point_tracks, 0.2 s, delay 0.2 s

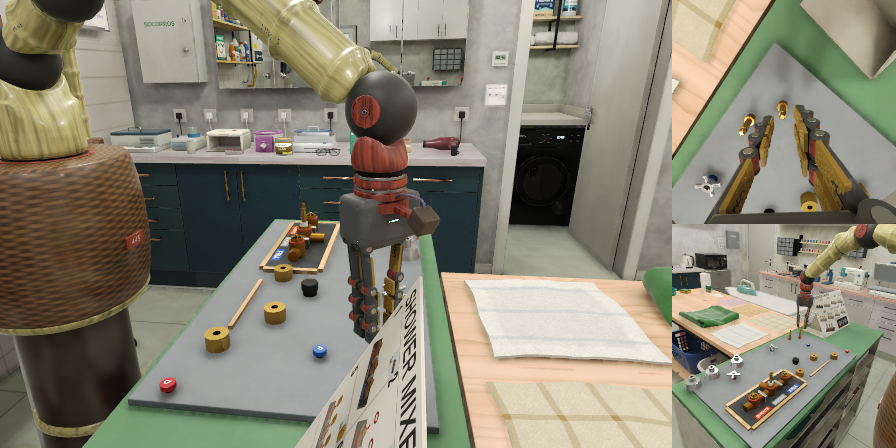R 57 131 585, 2 95 32, -84 19 -51, 27. Base. Camera 1307, -2 -94 -33
0: (378.6, 237.1, 0.546)
1: (391.1, 315.3, 0.597)
2: (363.6, 326.0, 0.573)
base: (0.000, 0.000, 0.000)

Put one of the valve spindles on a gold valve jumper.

0: (379.2, 247.5, 0.551)
1: (391.5, 324.2, 0.602)
2: (364.3, 335.3, 0.578)
